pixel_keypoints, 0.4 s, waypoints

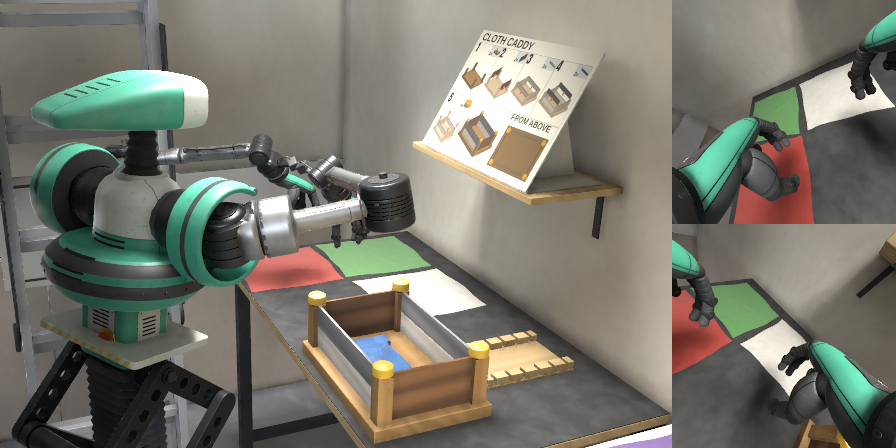R 27 37 1900, -10 91 40, 75 -19 63, 44, tips 15 17 124, 24 76 126, 6 76 125, -10 40 66, -22 39 60. L -84 -6 2016, 4 97 24, -76 18 -63, 44, tips 15 -17 124, 24 -76 125, 7 -77 125, -10 -40 66, -21 -39 60. Base. Camera 1660, 2 -94 -34

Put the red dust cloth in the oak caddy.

R474433563459501566484496560t500500500i500500500m500500500r500500500l500500499 L442406570431474571456469566t500500500i500500500m500500500r500500499l500500500 B500500500
